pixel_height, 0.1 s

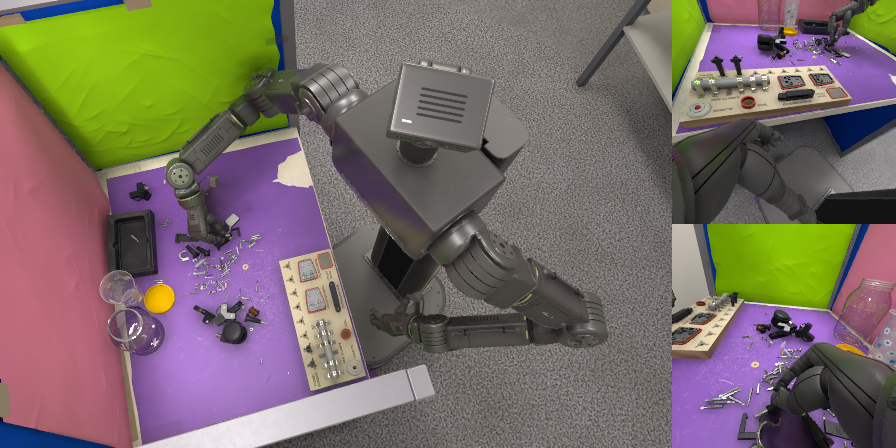R -249 1337 479, 52 85 -8, -16 0 -99, 0, tips 12 31 105, 14 46 106, 5 37 58, -8 35 51, -17 33 47. L 191 1343 303, 8 73 68, 88 -38 30, 81, tips 13 10 103, 18 -89 104, 3 -90 105, -11 -90 102, -24 -88 86. Base. Camera 1385, 4 93 36, 100 -4 0

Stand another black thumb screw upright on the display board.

R221235048500500500501t500505499i501495499m500500500r500500500l500501499 L389304041 B500500500
